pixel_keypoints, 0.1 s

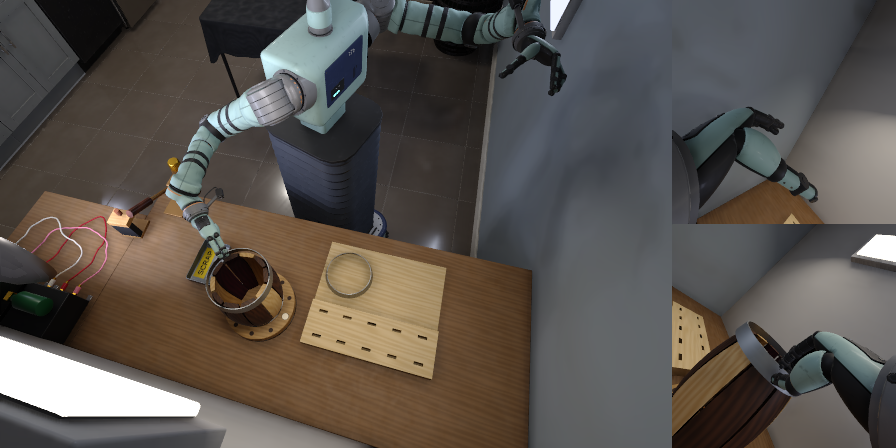R -297 77 947, 35 82 46, 38 33 -87, 0, tips 12 34 103, 17 47 105, 3 46 105. L 388 -290 717, -58 80 -16, -76 -45 47, 81, tips 13 10 103, 18 -89 104, 3 -89 105. Base. Camera 1115, -5 -48 -88

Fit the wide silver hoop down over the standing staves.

R365486502388538505389545498t500500500i500500500 L718221500 B500500500
